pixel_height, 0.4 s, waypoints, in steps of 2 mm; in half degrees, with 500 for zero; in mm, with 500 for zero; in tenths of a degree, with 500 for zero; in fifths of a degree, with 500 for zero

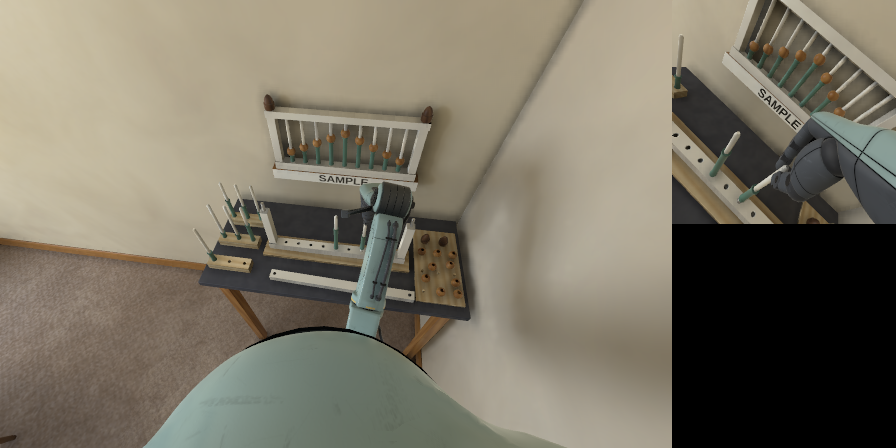R 93 659 532, 0 100 6, -4 -6 100, 0, tips 21 41 149, 23 65 150, 8 54 76, -13 52 68. Base. Head -9 53. Camera 1687, 0 79 61, 100 0 0

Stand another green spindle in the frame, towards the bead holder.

R365219506500500500501t502510497i501490497m500500500r500500500 B500500500 E500500
